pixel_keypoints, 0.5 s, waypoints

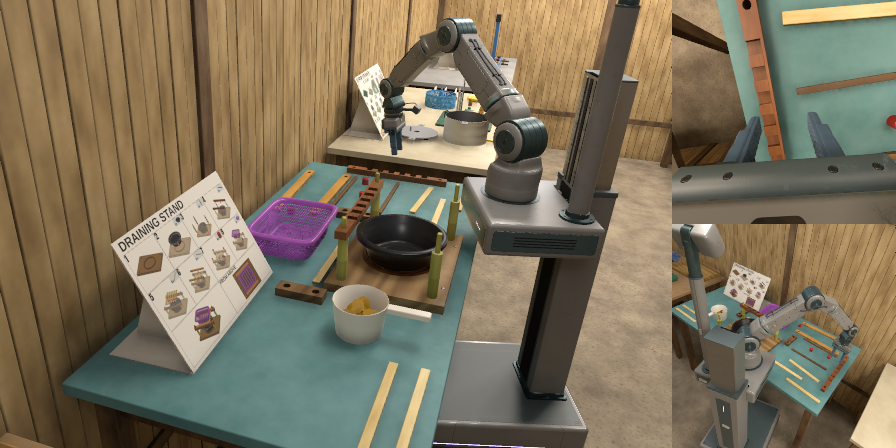R 222 -272 2092, 12 92 37, -38 39 -84, 53. Base. Camera 771, 4 -90 -43

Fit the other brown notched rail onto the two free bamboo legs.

R558339515562382515559390515 B500500500
